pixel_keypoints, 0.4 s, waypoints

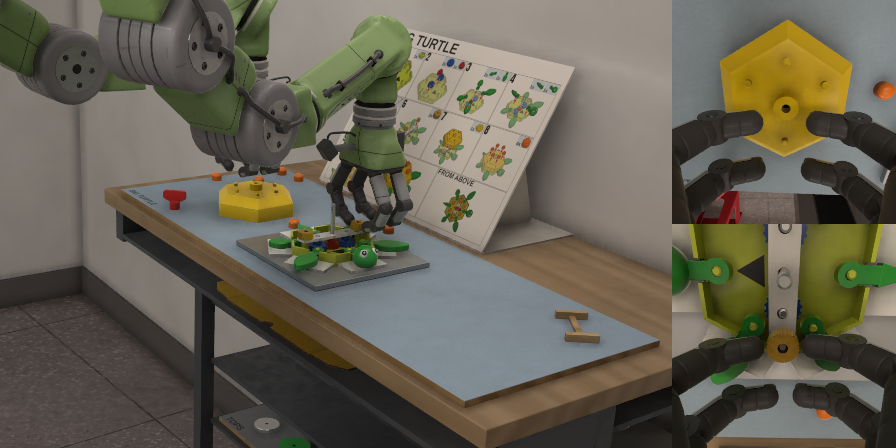R 45 5 1524, -5 95 31, -61 -28 74, 23, tips 18 -20 131, 18 19 131, -18 13 128, -18 -12 128. L -138 -77 1652, -4 95 31, 60 27 -75, 27, tips 19 21 131, 18 -21 131, -18 -20 130, -18 20 130. Base. Camera 522, 5 -95 -31

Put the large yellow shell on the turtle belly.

R524379504537501515503499493t500500500i500500500m500505502r500493503 L412308500418428501403418499t500500500i500500500m500500500r500500500 B500500500
